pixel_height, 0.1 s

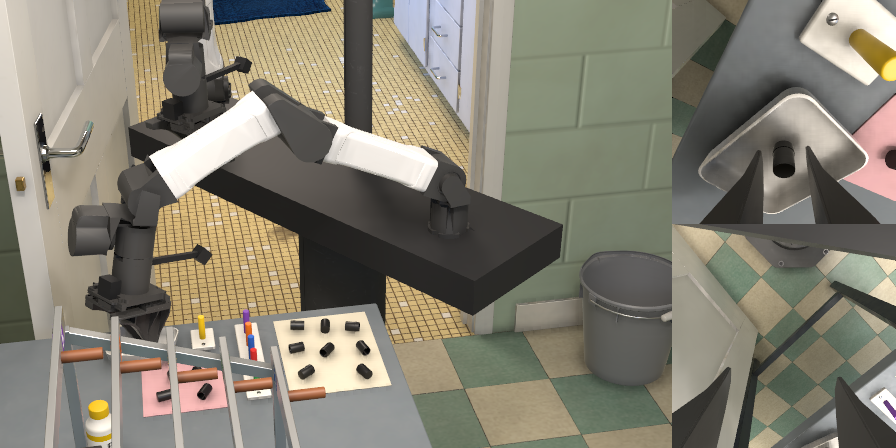R -214 804 1721, 2 100 -5, 76 -5 -65, 75. L -303 982 1424, -16 97 -20, 75 -1 -67, 31. Camera 1006, -1 48 88, 100 1 0

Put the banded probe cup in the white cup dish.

R214149202 L145331034500500499499
